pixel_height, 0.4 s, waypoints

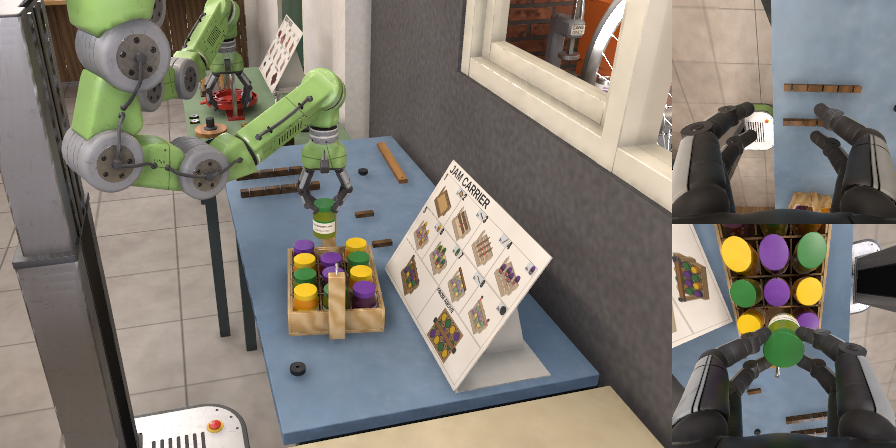R -29 651 1273, -1 100 0, -100 -1 -6, 26, tips 19 -21 145, 18 21 146, -18 21 145, -18 -21 145. L -307 602 1814, 0 100 0, 97 0 24, 66, tips 19 41 147, 18 -41 146, -18 -41 146, -18 41 147. Base. Camera 841, 0 48 88, 100 1 0

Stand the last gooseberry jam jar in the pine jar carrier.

R329209174500499499485t499517493i500474489m500475490r500526489 L229102239500500500501t500500500i500499500m500499500r500500500
